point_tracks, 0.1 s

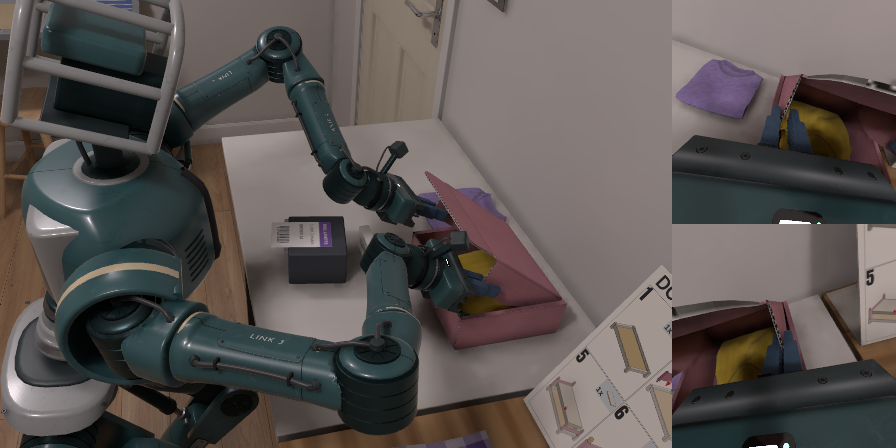R 253 105 1031, 86 26 43, 17 65 -74, 3. L 192 -23 1182, 85 24 47, 29 52 -80, 12. Base. Camera 830, 3 -79 -61
0: (430.8, 270.3, 0.979)
1: (486.8, 281.9, 1.039)
2: (491.7, 292.0, 1.023)
10: (385.3, 194.0, 1.126)
11: (440.8, 215.2, 1.170)
12: (433.6, 206.5, 1.195)
base: (0.000, 0.000, 0.000)

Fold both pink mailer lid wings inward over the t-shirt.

0: (430.8, 270.1, 0.980)
1: (486.8, 281.6, 1.040)
2: (492.0, 292.4, 1.022)
10: (379.6, 193.0, 1.121)
11: (435.6, 214.2, 1.165)
12: (428.5, 205.6, 1.190)
